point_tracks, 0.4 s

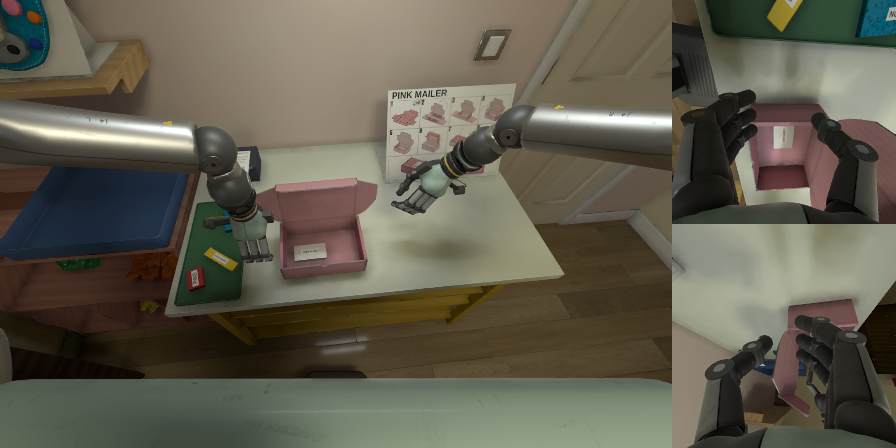R 180 -70 729, -54 40 74, -4 87 -49, 26, tips 0 -23 145, 23 21 147, 0 21 147, -23 21 147. L -193 46 692, 0 50 87, -9 -86 50, 64, tips 0 42 145, 23 -40 146, 0 -40 146, -23 -40 147. Base. Head 0 55. Camera 716, 0 -57 -82
0: (437.8, 173.9, 0.640)
1: (400.6, 190.5, 0.740)
2: (402.0, 204.5, 0.717)
3: (0.000, -0.023, 0.145)
4: (0.023, 0.021, 0.147)
5: (0.000, 0.021, 0.147)
6: (-0.023, 0.021, 0.147)
10: (246.9, 216.6, 0.588)
11: (261.0, 226.6, 0.713)
12: (259.5, 255.8, 0.671)
13: (0.000, 0.042, 0.145)
14: (0.023, -0.040, 0.146)
15: (0.000, -0.040, 0.146)
16: (-0.023, -0.040, 0.147)
base: (0.000, 0.000, 0.000)
head: (-0.002, 0.960)

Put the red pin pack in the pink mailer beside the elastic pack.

0: (437.9, 173.9, 0.639)
1: (400.6, 190.5, 0.740)
2: (402.1, 204.6, 0.717)
5: (0.000, 0.021, 0.146)
6: (-0.023, 0.021, 0.146)
10: (212.1, 218.6, 0.582)
11: (236.9, 229.4, 0.707)
12: (224.6, 258.5, 0.664)
head: (-0.003, 0.960)
